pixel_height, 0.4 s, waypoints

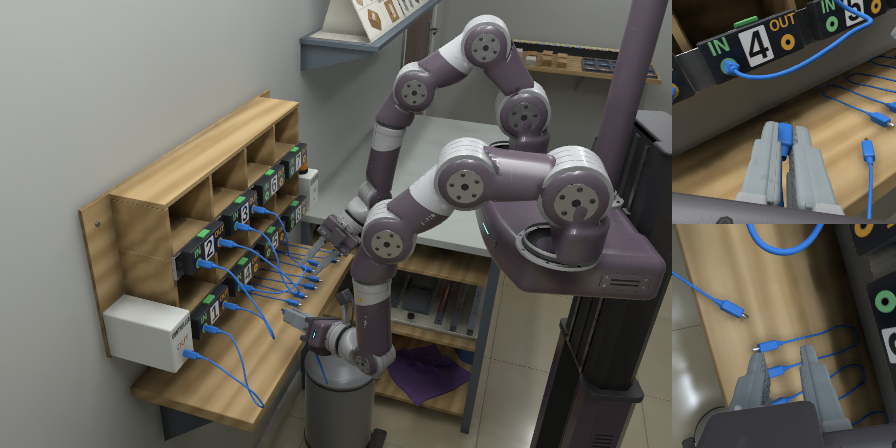R -32 786 1216, -64 74 -21, -75 -55 36, 28. L -67 802 1037, -74 12 66, 63 46 62, 12. Base. Camera 902, 2 48 88, 100 -3 0

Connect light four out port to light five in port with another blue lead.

R311283093463595481500 L281330096515501485488 B500500500
